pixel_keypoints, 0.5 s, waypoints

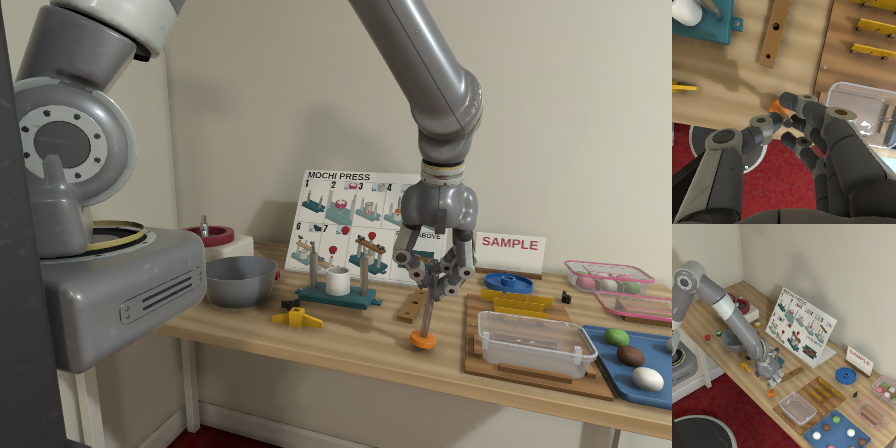R 160 89 651, 5 88 48, 98 5 -19, 8, tips 0 -14 175, 30 3 177, 0 18 179, -30 7 177. Base. Camera 355, 1 -98 -21

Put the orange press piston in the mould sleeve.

R568436562560531554572532557t500505498i500500500m500492497 B500500500
